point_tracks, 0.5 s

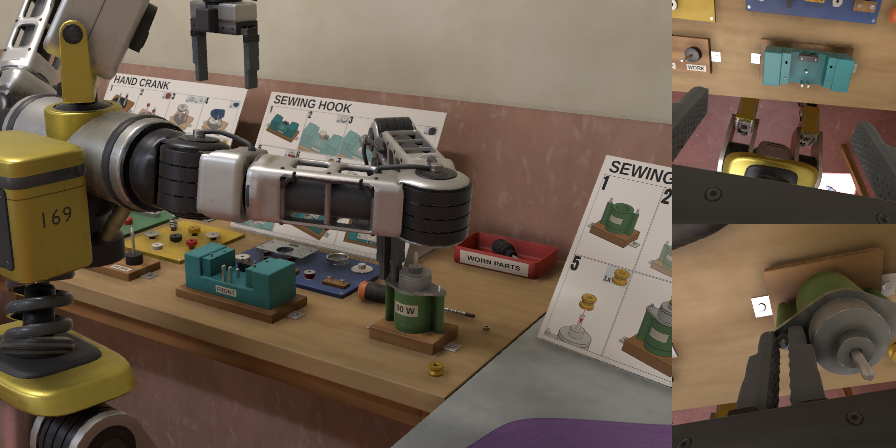R 83 73 1422, 0 95 31, 85 16 -50, 9. L -180 -241 1524, 0 95 31, 75 20 -63, 110. Base. Camera 608, 0 -95 -31
0: (390.7, 195.6, 1.385)
1: (381.1, 269.2, 1.429)
2: (397.9, 272.7, 1.415)
10: (221.7, 0.9, 1.487)
11: (252.1, 80.2, 1.483)
12: (198.9, 72.1, 1.565)
base: (0.000, 0.000, 0.000)

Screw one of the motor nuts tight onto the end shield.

0: (390.8, 195.6, 1.385)
1: (389.6, 268.7, 1.432)
2: (389.2, 273.4, 1.413)
10: (221.7, 1.0, 1.487)
11: (252.1, 80.3, 1.483)
12: (198.9, 72.2, 1.565)
